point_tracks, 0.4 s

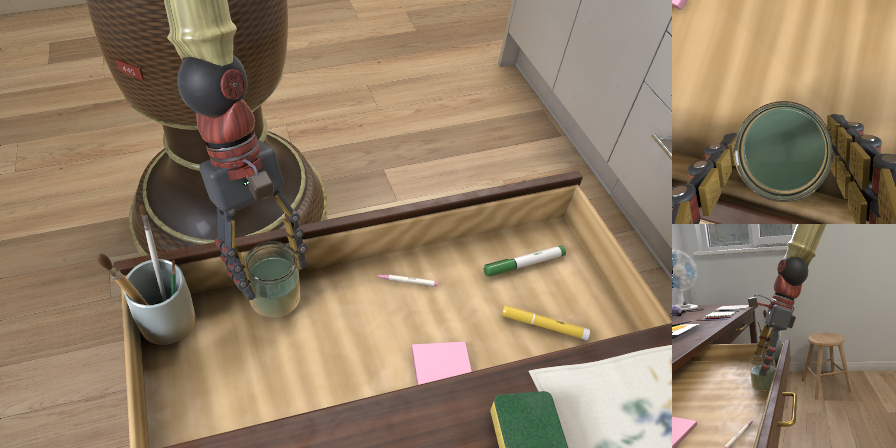R -91 63 916, 20 84 50, -85 41 -34, 74. Camera 818, 0 -65 -76
0: (247.3, 194.4, 0.856)
1: (299.3, 253.5, 0.932)
2: (240.4, 282.3, 0.900)

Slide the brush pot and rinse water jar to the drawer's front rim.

0: (247.2, 194.1, 0.857)
1: (296.2, 254.6, 0.931)
2: (243.4, 280.4, 0.903)
